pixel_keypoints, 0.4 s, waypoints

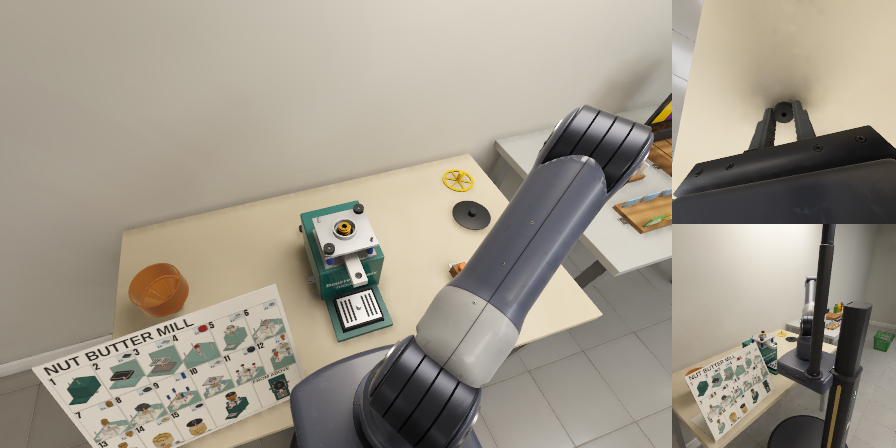R 346 223 878, 0 60 80, -91 -34 26, 26. Base. Head -17 53. Camera 850, 0 -61 -80

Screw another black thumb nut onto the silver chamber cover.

R644592498635627499621618497
